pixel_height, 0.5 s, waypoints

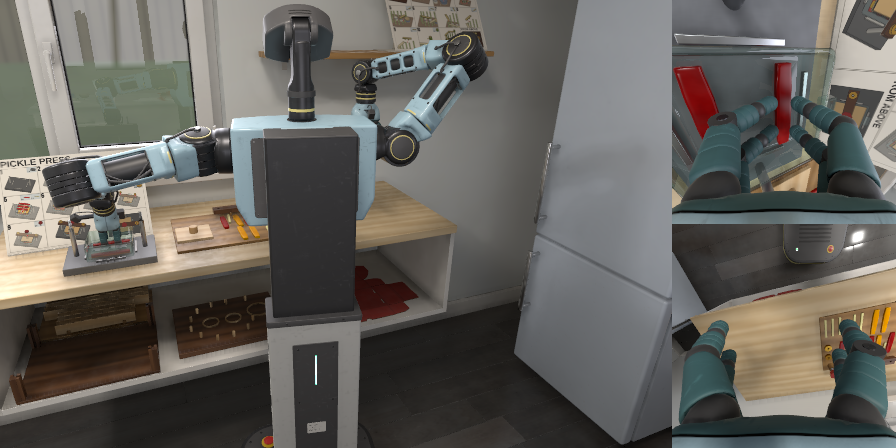R 89 339 1438, 0 100 0, -99 0 -17, 112, tips 19 -66 131, 19 66 131, -19 66 131, -19 -66 131. L -681 605 1333, -18 88 43, -33 -47 82, 13, tips 19 14 131, 19 -14 131, -19 -14 131, -19 14 131. Base. Camera 656, 0 38 92, 100 -1 0

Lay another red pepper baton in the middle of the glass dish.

R363146317500500500500 L110235064493500497501t500499500i500499500m500500500r500500500 B500500500
